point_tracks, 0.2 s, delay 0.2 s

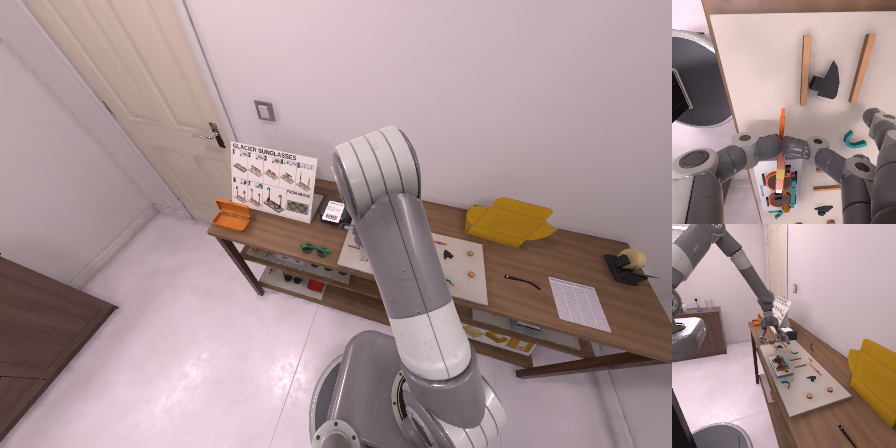R 137 104 920, 21 59 78, 36 -79 50, 0, tips 0 -14 159, 30 95 176, 0 7 160, -30 95 176. Base. Camera 869, 0 -61 -80
0: (366.1, 232.0, 0.827)
1: (368.6, 251.1, 0.915)
2: (370.0, 246.8, 0.925)
3: (0.000, -0.014, 0.159)
4: (0.030, 0.095, 0.176)
5: (0.000, 0.007, 0.160)
6: (-0.030, 0.095, 0.176)
base: (0.000, 0.000, 0.000)

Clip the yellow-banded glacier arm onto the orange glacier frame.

0: (370.5, 229.1, 0.807)
1: (381.6, 249.3, 0.880)
2: (380.0, 245.4, 0.894)
3: (0.000, 0.001, 0.148)
5: (0.000, -0.015, 0.145)
